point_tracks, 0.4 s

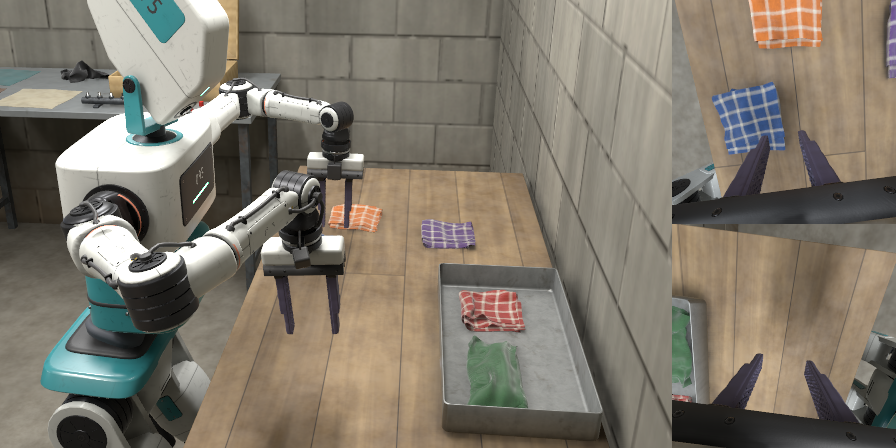R -40 171 1363, 8 85 53, -99 2 12, 66. L -3 -6 1921, -2 91 41, 100 5 -7, 46. Base. Camera 876, 0 -91 -41
0: (304.3, 265.7, 1.300)
1: (336.8, 323.3, 1.358)
2: (286.8, 323.7, 1.368)
10: (334.5, 173.3, 1.873)
11: (347.4, 221.0, 1.919)
12: (320.0, 219.7, 1.924)
base: (0.000, 0.000, 0.000)

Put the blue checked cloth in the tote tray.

0: (304.6, 265.8, 1.300)
1: (337.1, 323.5, 1.358)
2: (287.0, 323.8, 1.368)
10: (327.1, 183.2, 1.905)
11: (338.3, 230.1, 1.953)
12: (311.4, 227.9, 1.956)
